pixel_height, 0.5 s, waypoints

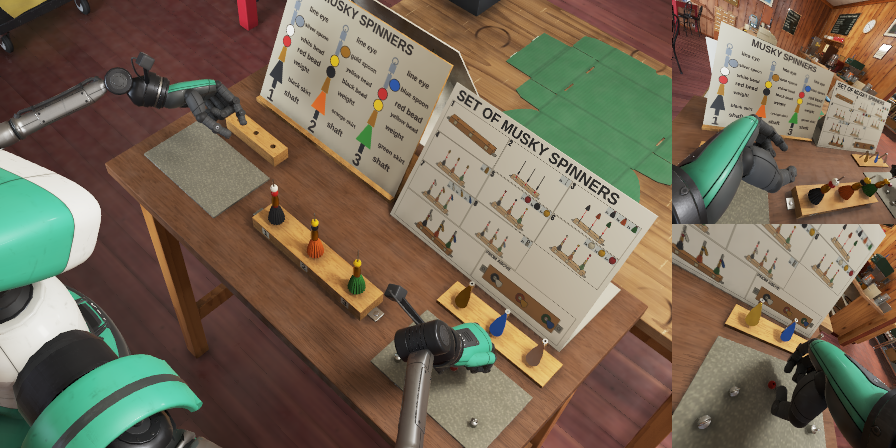R 215 1143 573, 0 100 1, 87 -1 49, 11, tips 17 28 107, 17 66 108, 6 44 74, -10 40 66, -22 39 60. L -189 1003 993, 68 50 -54, -62 0 -78, 14, tips 15 -27 124, 15 -68 126, 6 -43 74, -10 -40 66, -21 -39 60. Base. Camera 1181, 0 80 60, 100 -1 0

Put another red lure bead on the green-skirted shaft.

R454370000500500500501t500500500i500500500m500500500r500500499l501500500 L232124178500500500499t500500500i500501500m500500500r500500500l500500500 B500500500
